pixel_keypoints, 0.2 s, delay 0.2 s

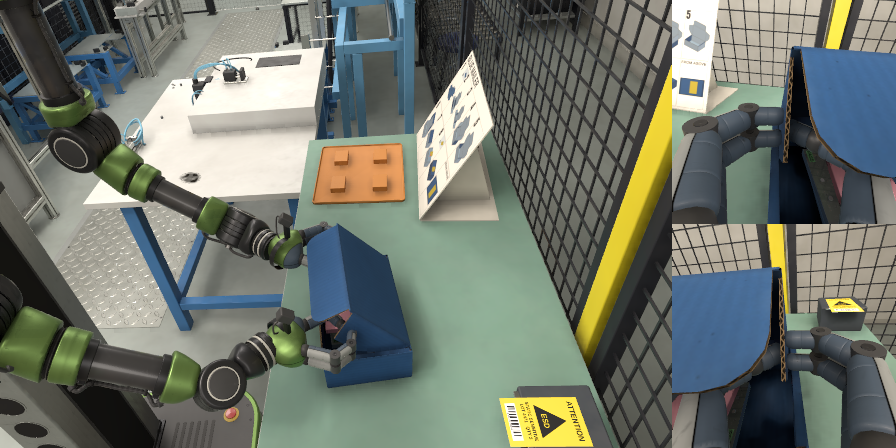R 35 185 806, 99 -9 6, 10 62 -78, 0, tips 0 -7 128, 12 9 130, -12 8 129. L 18 46 972, 100 -4 2, 4 66 -75, 0, tips 0 8 127, 12 -7 129, -12 -7 128. Base. Camera 788, -10 -76 -64

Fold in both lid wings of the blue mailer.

R449675506519655505520669505t500513489i500481488m500493497 L450539503509540501508530501t500488492i500518487m500507497 B500500500
